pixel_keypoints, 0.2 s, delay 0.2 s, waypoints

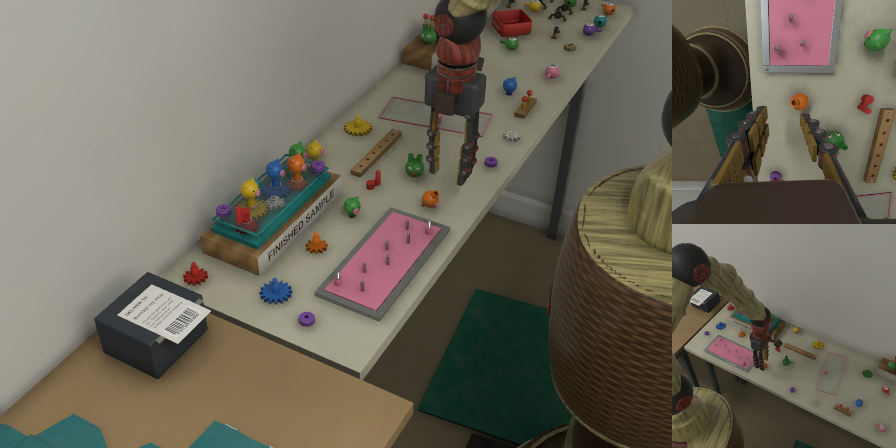R 201 -103 1476, 2 79 61, -88 -27 39, 44. Base. Camera 931, -2 -78 -62

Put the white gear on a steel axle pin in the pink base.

R643293551655384550623371550 B500501500
